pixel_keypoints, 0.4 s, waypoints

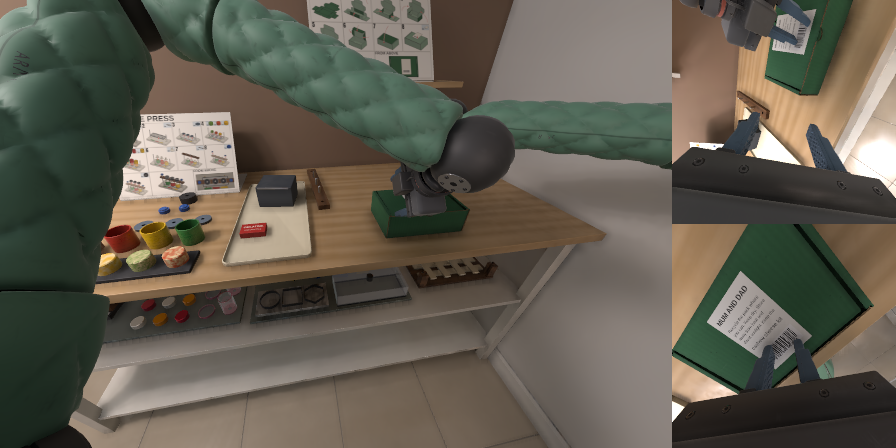R 254 -67 633, 0 82 57, 90 25 -36, 28. L 134 -61 475, -12 10 99, 10 99 -9, 66. Base. Camera 1237, 0 -82 -57

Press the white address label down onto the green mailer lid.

R620367450590432467623440443 L592430496 B500500500
